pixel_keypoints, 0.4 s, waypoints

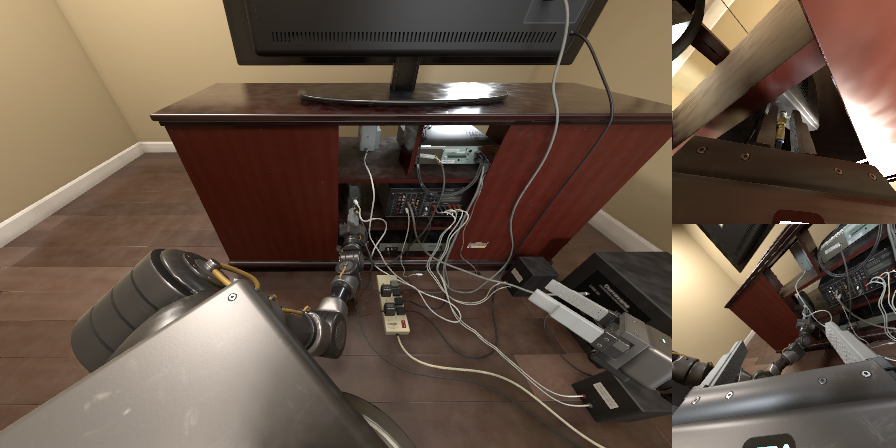R 345 112 362, -51 -51 69, 79 4 62, 110. L 72 -45 913, 6 -85 52, -65 -43 -63, 18. Head 45 41. Camera 812, 0 -75 -66

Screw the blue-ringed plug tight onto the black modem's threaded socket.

R823706500 L516521501515480506518483493 E501500
